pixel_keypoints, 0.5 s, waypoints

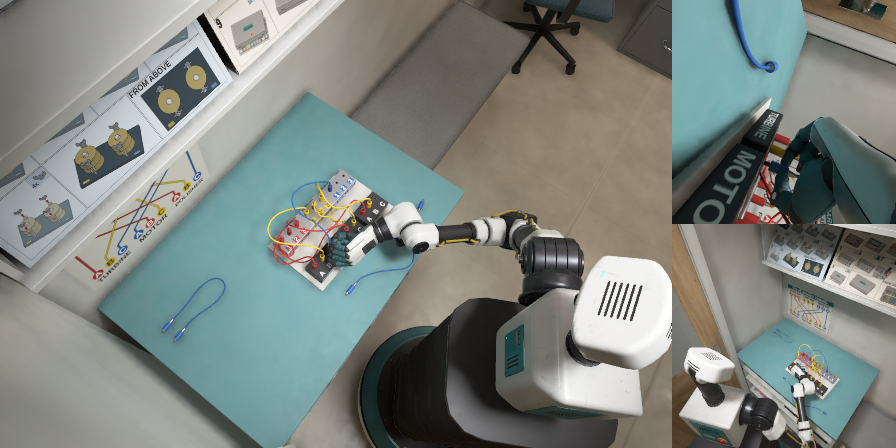R -24 63 1293, -91 -11 40, -29 86 -42, 1, tips 18 33 107, 18 55 109, 7 44 66, -10 42 59, -22 41 53. Base. Camera 1272, 5 -41 -91

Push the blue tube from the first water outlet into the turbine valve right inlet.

R532543501491530500490537502t501509496i502489494m500500498r500501498l500501498 B500500500
